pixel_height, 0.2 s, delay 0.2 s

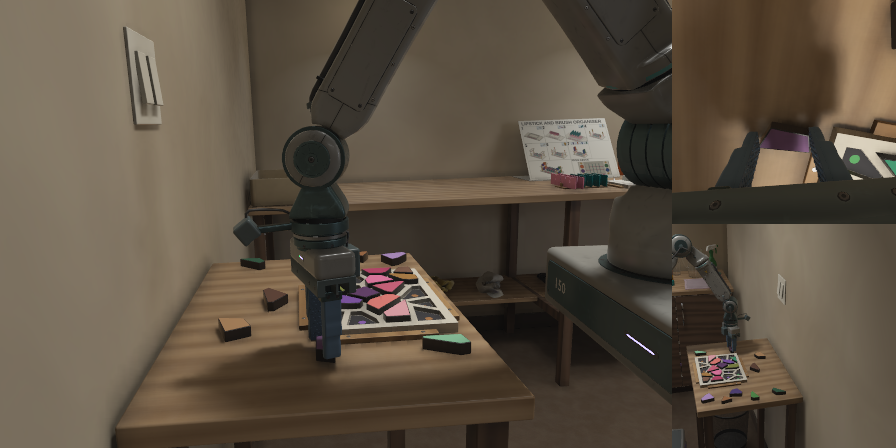R -24 261 583, 0 100 0, -34 0 94, 47. Base. Camera 288, -1 20 98, 100 3 0

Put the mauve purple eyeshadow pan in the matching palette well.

R324308060500512500494 B500500500
